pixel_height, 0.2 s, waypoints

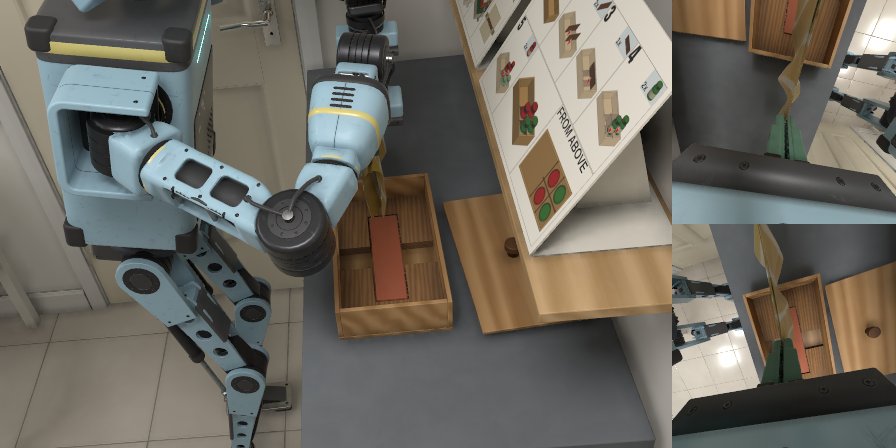R -21 803 1058, 0 98 19, 100 0 1, 2. L -16 798 1247, -1 100 0, -100 -1 1, 2. Camera 1038, -7 68 73, 99 10 0

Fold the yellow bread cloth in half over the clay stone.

R363168232499498501501 L361102238500498500501
